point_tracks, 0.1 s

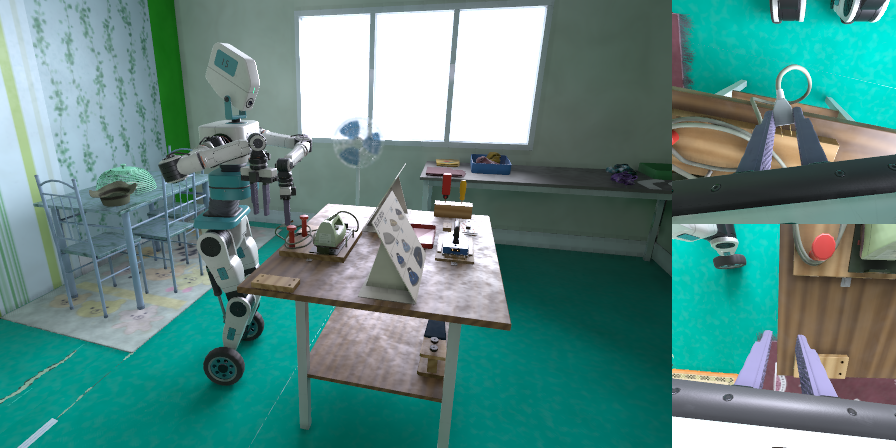R -280 -47 1583, 1 95 32, 93 12 -36, 34. L -221 -13 1934, 2 96 29, -6 -29 96, 26. Base. Camera 679, 0 -95 -32
0: (258.4, 179.2, 1.544)
1: (254.5, 209.7, 1.592)
2: (266.8, 211.2, 1.573)
10: (285.3, 194.7, 1.899)
11: (287.0, 218.9, 1.956)
12: (286.6, 221.7, 1.912)
base: (0.000, 0.000, 0.000)

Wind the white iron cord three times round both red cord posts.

0: (258.2, 179.1, 1.544)
1: (254.3, 209.7, 1.592)
2: (266.6, 211.2, 1.573)
10: (285.0, 194.7, 1.899)
11: (286.7, 219.1, 1.951)
12: (286.4, 221.4, 1.916)
base: (-0.004, 0.000, -0.097)
